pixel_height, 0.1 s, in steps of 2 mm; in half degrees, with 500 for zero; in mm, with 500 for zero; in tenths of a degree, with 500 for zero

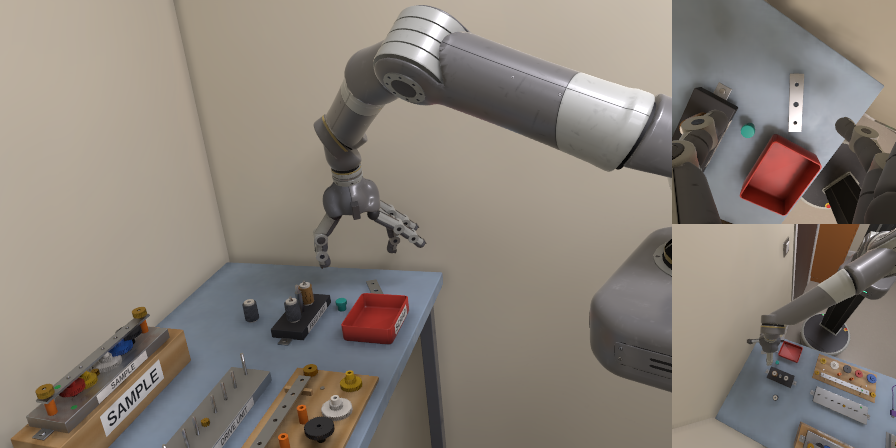R -28 570 1255, 1 98 20, 99 -4 12, 120, tips 0 -75 176, 30 125 157, 0 69 178, -30 124 157. Base. Camera 1527, -5 37 93, 99 13 0

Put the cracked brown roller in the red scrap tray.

R343246488515502499484t500507500i500500500m500489500r500500500 B500500500
